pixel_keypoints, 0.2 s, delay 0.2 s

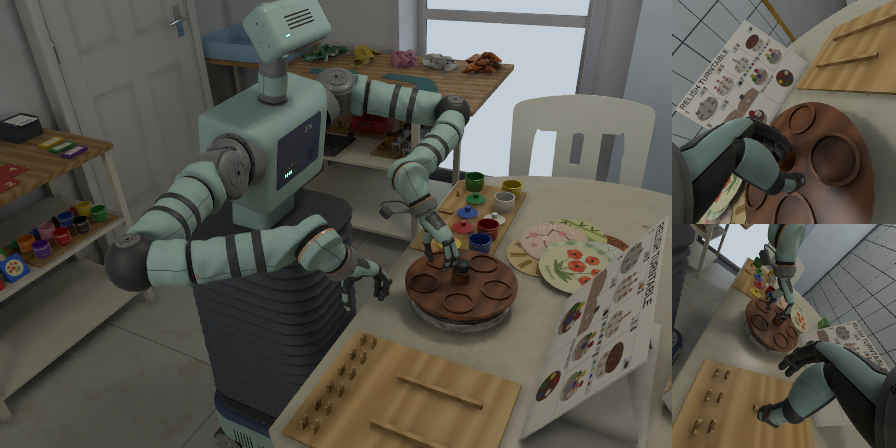R 52 142 1078, 7 84 53, 86 -32 40, 52, tips 13 7 105, 20 72 105, 5 72 105. L 231 84 1301, 9 84 53, -69 -34 64, 30, tips 13 -18 105, 20 -60 105, 6 -60 105. Base. Camera 1637, -7 -84 -53

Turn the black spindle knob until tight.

R524533500512622501542602499t500500500i500500500m500500500 L601487501597548500604561502t500493500i500508500m500508500 B500500500
